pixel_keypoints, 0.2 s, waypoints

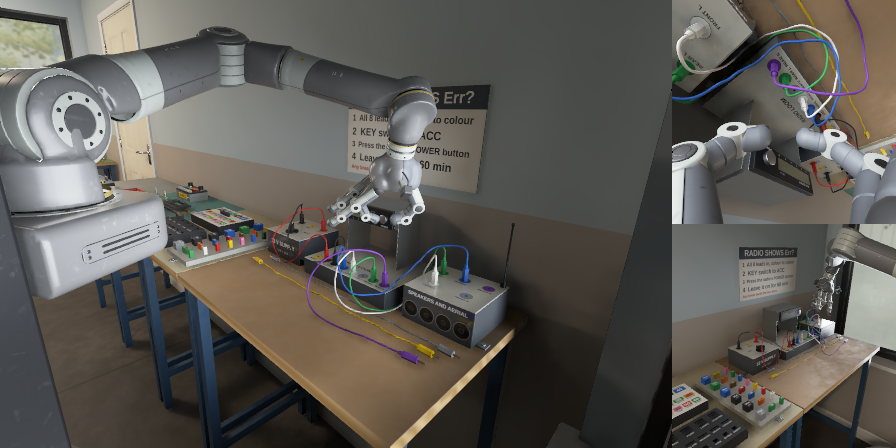R 114 -5 859, -11 81 58, -99 -6 -10, 24, tips 0 -25 158, 30 125 157, 0 23 160, -30 122 159. Base. Camera 1323, 1 -96 -29

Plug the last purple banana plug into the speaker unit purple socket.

R557429500t500500500i500500500m500500500r500503496 B500500500
